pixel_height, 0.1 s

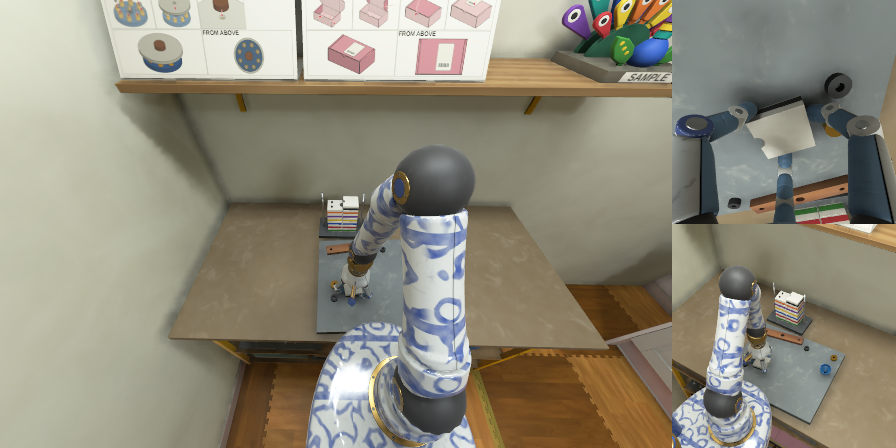R 56 736 349, -6 100 6, -75 -8 66, 62, tips 0 -41 147, 30 17 146, -34 21 146. Base. Camera 776, 0 75 66, 100 0 0

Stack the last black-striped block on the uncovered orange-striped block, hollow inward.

R351284057500500500485t500508499i497499499m507493498
